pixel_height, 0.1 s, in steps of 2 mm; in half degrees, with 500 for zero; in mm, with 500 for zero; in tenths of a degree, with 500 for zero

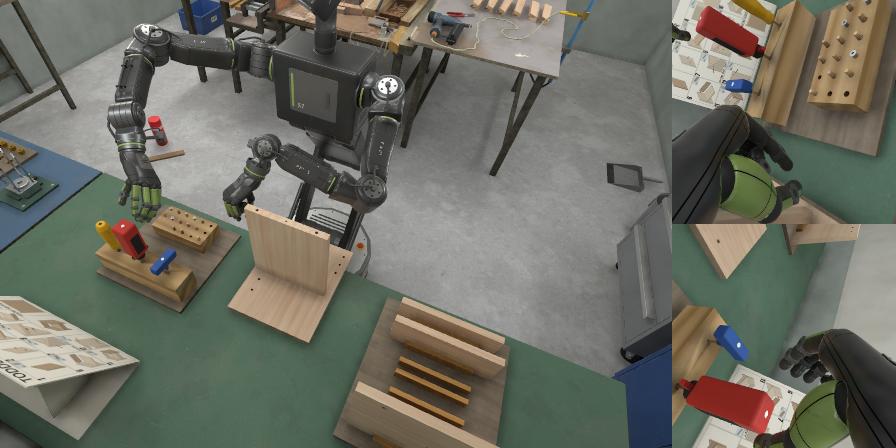R -456 713 615, -41 73 -54, 84 8 -53, 68, tips 15 5 125, 21 88 125, 4 88 125, -13 89 121, -28 90 109. L -223 829 702, 11 97 -23, 90 0 43, 3, tips 15 -33 123, 16 -59 125, 6 -44 73, -10 -40 65, -22 -39 58. Base. Camera 1778, 4 77 64, 100 -6 0

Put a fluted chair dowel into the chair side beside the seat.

R134208533500500500499t501499500i500500500m500500500r500500500l500501500 L225219467499505500498t499500500i500499500m500500499r500500499l501500500 B500500500
